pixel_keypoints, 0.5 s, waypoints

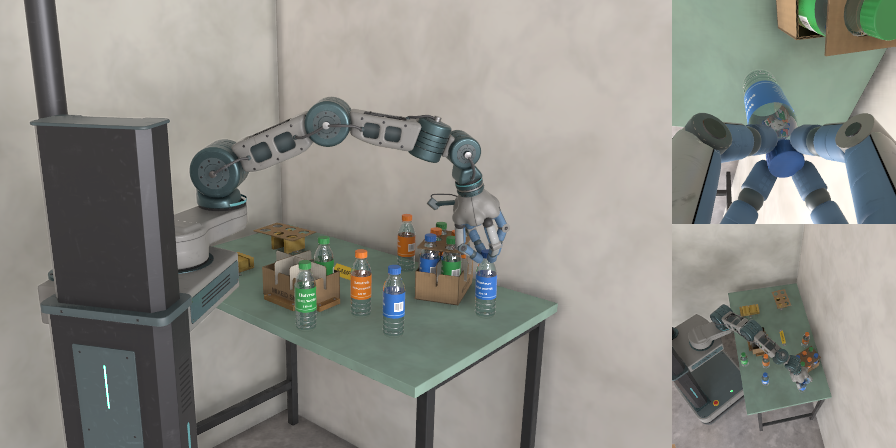R 343 65 1640, 29 86 42, 90 -40 18, 24, tips 0 -20 157, 20 0 157, 0 22 158, -21 0 157. Base. Camera 696, -1 -96 -29

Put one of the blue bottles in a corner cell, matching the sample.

R625449494630521495641515493t500514493i480500489m500477488r521500489 B500500500
